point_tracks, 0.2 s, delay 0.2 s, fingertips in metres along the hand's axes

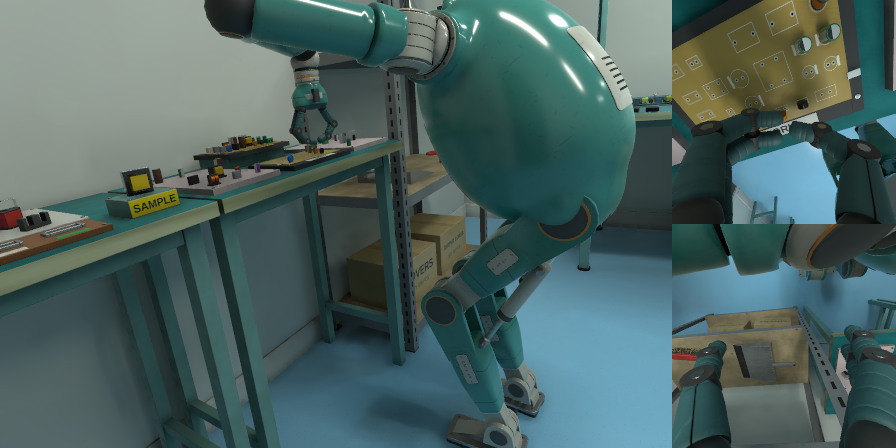R 356 -520 1245, 12 95 30, -61 31 -73, 126, tips 0 -75 146, 12 74 147, -12 74 147. L -50 -200 1041, 13 95 29, 86 -25 44, 5, tips 0 14 129, 12 -9 130, -12 -9 130. Base. Camera 949, -12 -95 -29
0: (451.7, 6.9, 1.209)
1: (462.5, 50.7, 1.298)
2: (442.8, 50.9, 1.192)
3 thumb: (0.000, -0.075, 0.146)
4 index: (0.012, 0.074, 0.147)
5 middle: (-0.012, 0.074, 0.147)
10: (308.3, 94.1, 1.006)
11: (319.6, 142.7, 1.046)
12: (310.8, 144.4, 1.035)
13 thumb: (0.000, 0.014, 0.129)
14 index: (0.012, -0.009, 0.130)
15 middle: (-0.012, -0.009, 0.130)
base: (0.000, 0.000, 0.000)

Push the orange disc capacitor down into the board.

0: (451.7, 6.8, 1.209)
1: (462.4, 50.6, 1.298)
2: (442.7, 50.8, 1.192)
10: (307.1, 84.5, 1.000)
11: (321.8, 133.2, 1.044)
12: (306.2, 136.0, 1.025)
13 thumb: (0.000, 0.021, 0.130)
14 index: (0.012, -0.020, 0.130)
15 middle: (-0.012, -0.020, 0.131)
